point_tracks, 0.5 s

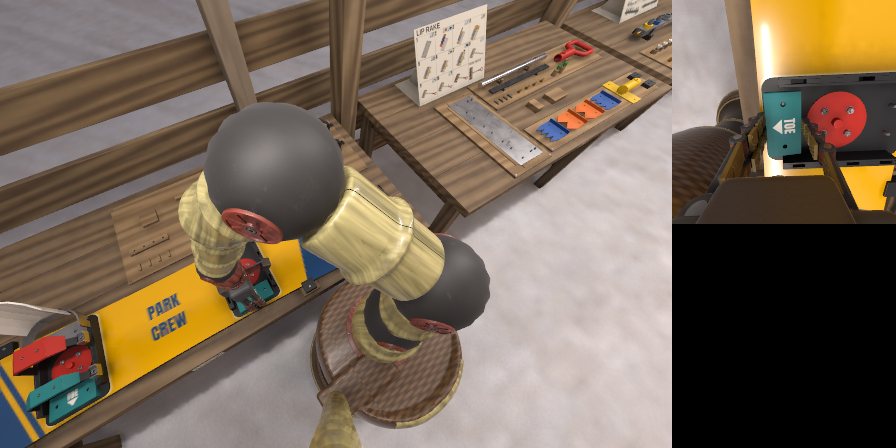R -250 213 807, 0 47 88, -52 -75 40, 55. Base. Camera 865, 0 -48 -88
0: (239.4, 282.8, 0.701)
1: (256.8, 304.7, 0.792)
2: (246.9, 283.4, 0.822)
base: (0.000, 0.000, 0.000)

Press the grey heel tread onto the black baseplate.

0: (239.3, 282.9, 0.702)
1: (257.6, 306.3, 0.791)
2: (246.1, 281.9, 0.825)
